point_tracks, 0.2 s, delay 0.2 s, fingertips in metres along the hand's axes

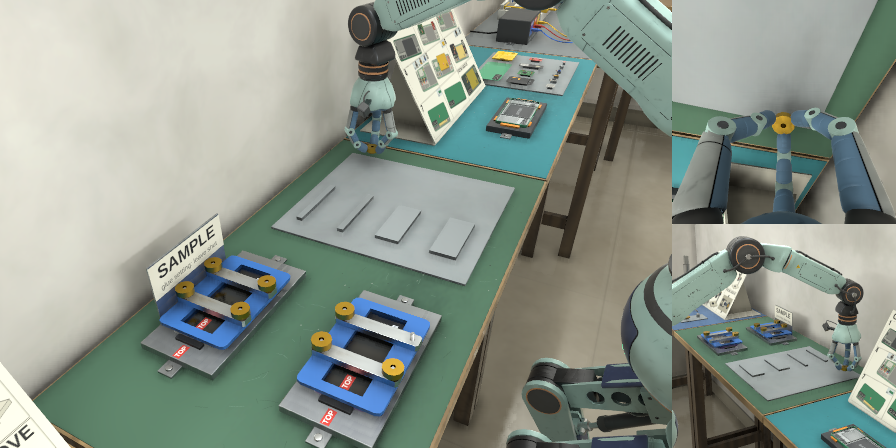R 77 -169 1159, 2 83 56, -71 -38 59, 21, tips 0 -20 145, 16 9 145, -16 9 145. Base. Camera 554, -2 -83 -56
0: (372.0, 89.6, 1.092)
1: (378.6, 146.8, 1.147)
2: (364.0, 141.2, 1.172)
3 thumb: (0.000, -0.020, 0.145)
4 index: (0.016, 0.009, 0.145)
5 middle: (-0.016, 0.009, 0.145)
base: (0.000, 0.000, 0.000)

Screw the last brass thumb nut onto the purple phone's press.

0: (372.0, 88.0, 1.091)
1: (376.0, 144.4, 1.150)
2: (366.6, 140.8, 1.165)
3 thumb: (0.000, -0.010, 0.141)
4 index: (0.003, 0.002, 0.138)
5 middle: (-0.003, 0.002, 0.138)
